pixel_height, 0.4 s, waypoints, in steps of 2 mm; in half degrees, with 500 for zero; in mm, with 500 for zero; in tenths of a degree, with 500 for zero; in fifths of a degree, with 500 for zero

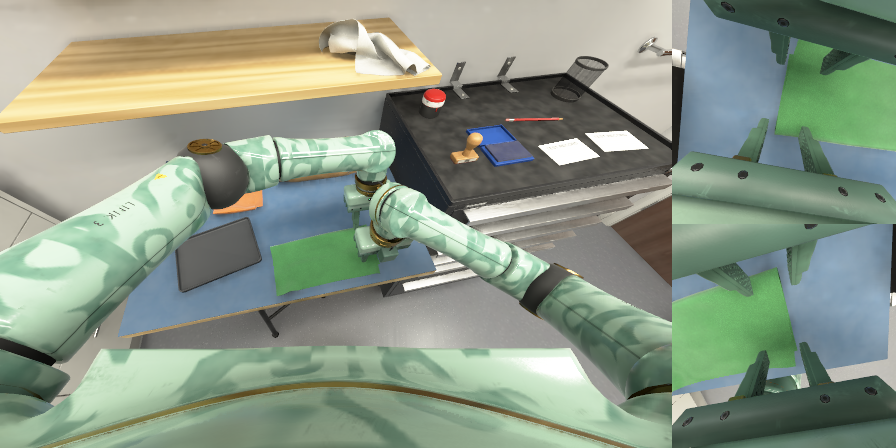R 93 505 226, -4 100 6, 98 2 21, 43. L 79 506 317, 2 98 -19, -98 -2 -20, 43. Base. Head 0 58. Camera 1365, 0 85 53, 100 0 0

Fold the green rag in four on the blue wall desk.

R372258420500499501503 L363226420499500502500 B500500500
